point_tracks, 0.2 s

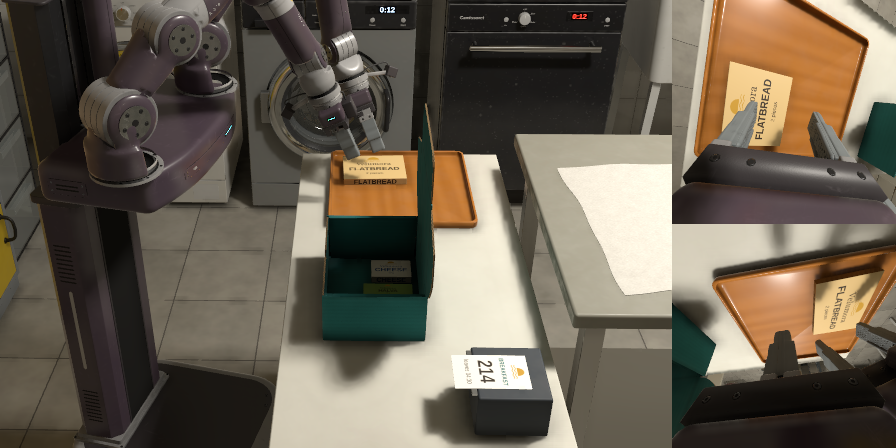R 33 -151 1874, 40 78 49, -2 -53 85, 0. L 88 -180 1972, 36 89 26, 2 27 -96, 72. Base. Camera 986, 0 -85 -53
0: (327.7, 102.5, 1.815)
1: (350.8, 153.0, 1.865)
2: (350.5, 148.6, 1.882)
10: (355.3, 90.5, 1.940)
11: (376.3, 145.2, 1.927)
12: (373.5, 137.5, 2.016)
base: (0.000, 0.000, 0.000)

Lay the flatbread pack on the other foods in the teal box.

0: (336.7, 102.5, 1.862)
1: (359.5, 151.7, 1.911)
2: (359.1, 147.5, 1.928)
10: (354.0, 86.8, 1.991)
11: (375.7, 138.9, 1.971)
12: (373.2, 133.8, 2.061)
